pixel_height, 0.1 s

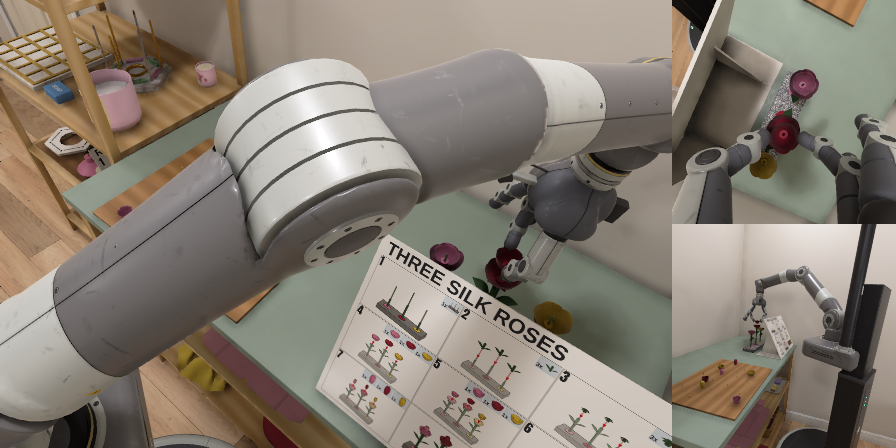R 279 529 428, -20 98 8, 26 -2 96, 35, tips 0 -30 176, 30 100 174, 0 28 178, -30 95 176. Camera 764, 2 74 67, 100 -3 0

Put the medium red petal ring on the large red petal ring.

R512257225500500500485t500508498i500500500m500488497r500500500
